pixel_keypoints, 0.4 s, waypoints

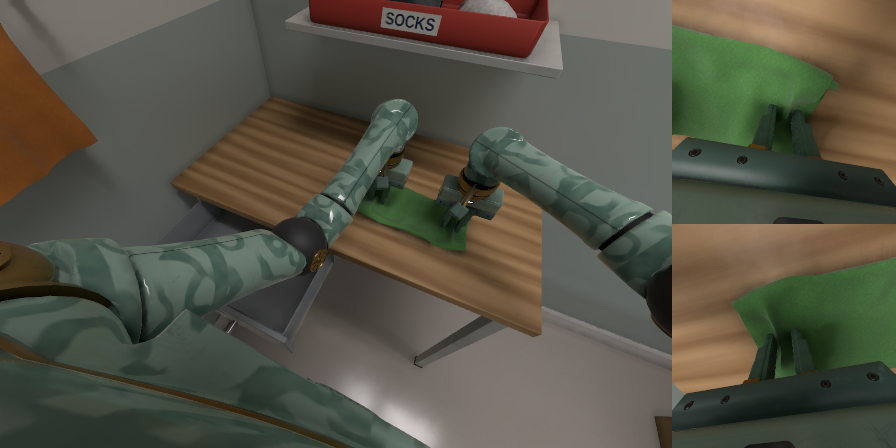R 270 1 596, 1 58 81, -90 -34 26, 21. L 106 -68 645, 0 58 81, -90 -36 25, 21. Base. Head 26 54. Camera 1300, 0 -58 -81

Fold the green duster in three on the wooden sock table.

R632447508619502509604496505 L549406503536457501548464504 B500500500
